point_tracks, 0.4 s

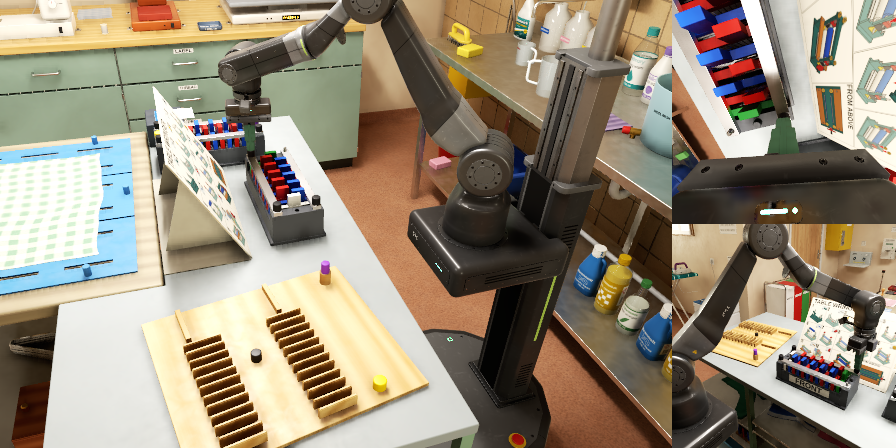R -222 -205 1460, -3 82 57, -99 7 -15, 0. Base. Camera 1630, 3 -82 -57
0: (246.7, 100.5, 1.391)
1: (253.4, 144.0, 1.461)
2: (245.6, 144.4, 1.458)
base: (0.000, 0.000, 0.000)

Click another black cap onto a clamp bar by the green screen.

0: (246.4, 99.5, 1.389)
1: (260.0, 142.9, 1.461)
2: (238.2, 143.9, 1.453)
